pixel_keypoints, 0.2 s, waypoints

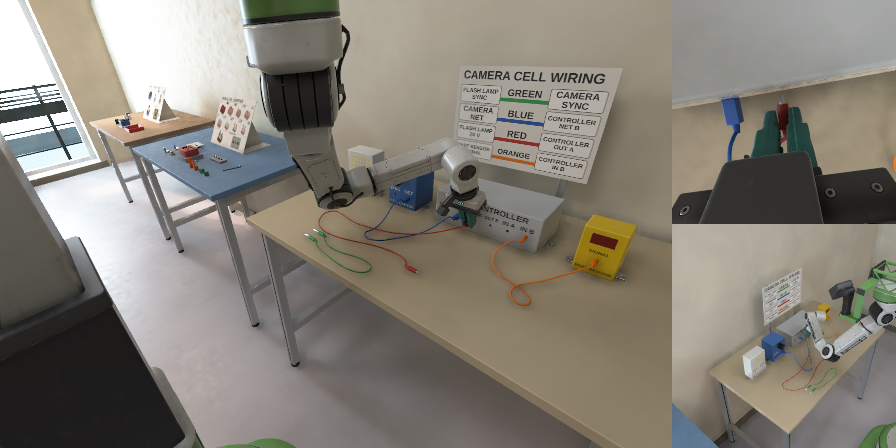R 397 -8 1013, 36 63 69, 68 32 -65, 11. Base. Camera 595, -8 -86 -51

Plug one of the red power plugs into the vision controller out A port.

R627452500628492496635496504 B500500500
